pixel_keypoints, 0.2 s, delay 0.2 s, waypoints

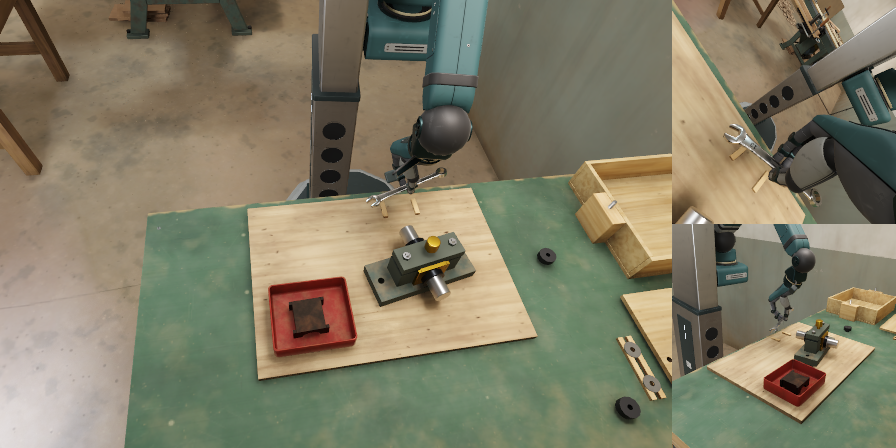R 144 -80 837, 18 63 75, -31 -69 65, 8, tips 15 35 124, 22 58 126, 4 59 125. Base. Camera 725, 7 -57 -82

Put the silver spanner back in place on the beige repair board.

R570387523569458530566447522t502521493i499485494m500494497 B499500500
